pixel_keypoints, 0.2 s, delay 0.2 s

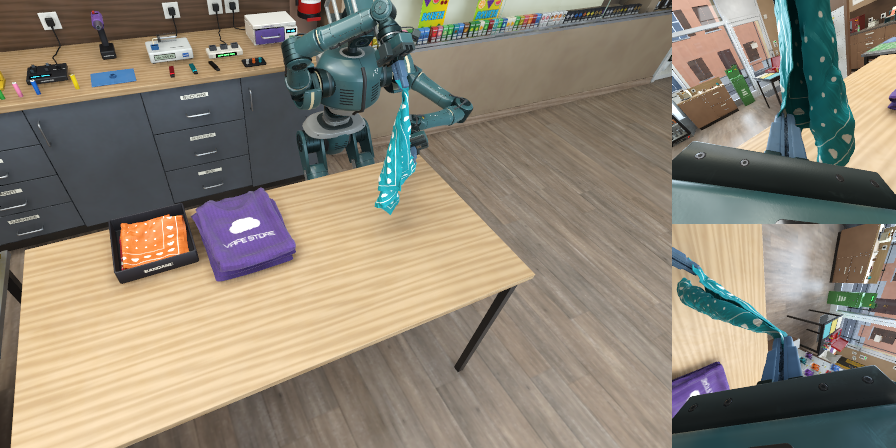R 189 -394 1143, 27 96 4, 54 -12 -83, 3. L 261 -216 1399, -11 76 -64, -87 24 43, 2. Base. Camera 1102, 6 -69 -72

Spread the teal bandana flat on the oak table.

R550229504559293502562290509 L583361501579396506582395508 B500500500
